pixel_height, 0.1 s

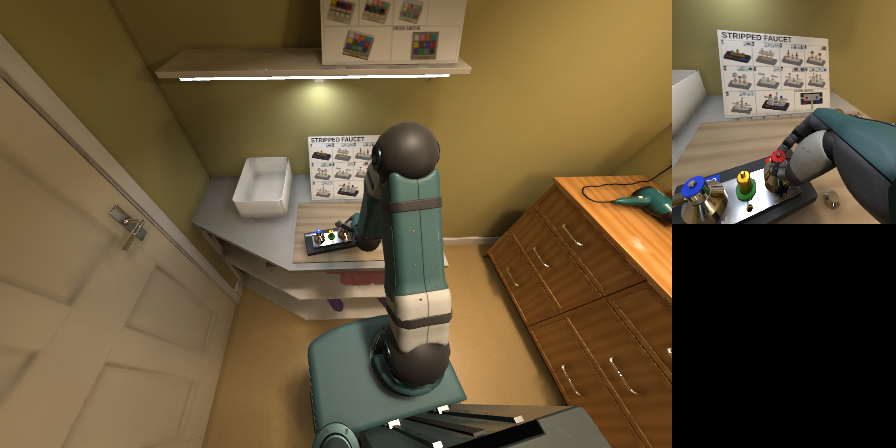R 33 712 551, -52 80 30, 49 -1 87, 6, tips 14 32 124, 16 62 125, 6 44 67. Base. Head -12 52. Camera 821, 0 78 62, 100 0 0

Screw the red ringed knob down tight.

R344226108506508510494t504514496i501490497m500500497 B500500500
